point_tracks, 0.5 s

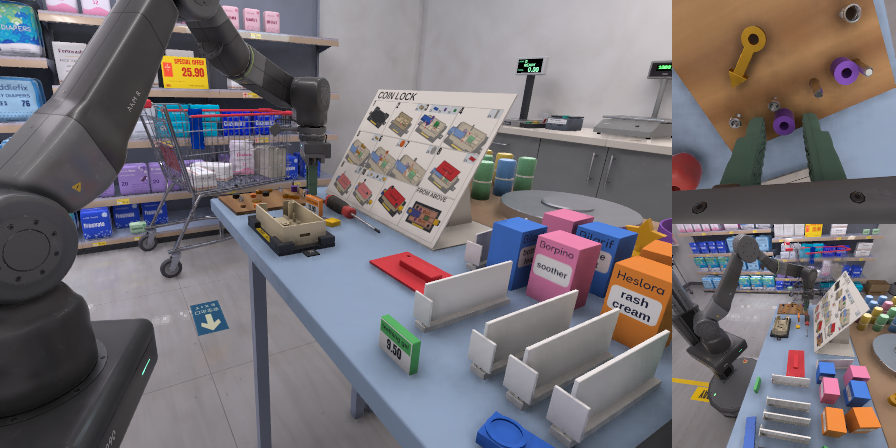R -61 -89 972, -3 94 34, -19 -33 92, 28. Base. Camera 266, 3 -94 -33
0: (310.9, 138.8, 0.931)
1: (311.9, 189.8, 0.950)
2: (309.4, 185.0, 0.994)
base: (0.000, 0.000, 0.000)

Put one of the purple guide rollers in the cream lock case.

0: (310.9, 138.6, 0.931)
1: (311.2, 188.2, 0.962)
2: (310.1, 186.2, 0.980)
